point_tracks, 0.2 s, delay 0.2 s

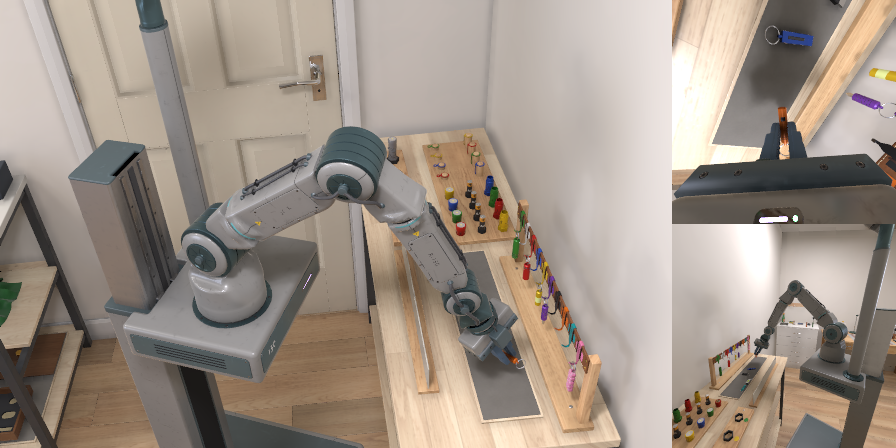R 344 263 1460, 52 62 59, 66 -73 18, 11. Base. Camera 1218, -7 -78 -62
0: (481.8, 321.2, 1.390)
1: (500.9, 359.3, 1.457)
2: (510.4, 347.7, 1.463)
base: (0.000, 0.000, 0.000)

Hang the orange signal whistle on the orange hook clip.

0: (471.8, 321.1, 1.396)
1: (514.6, 348.1, 1.442)
2: (515.6, 338.7, 1.451)
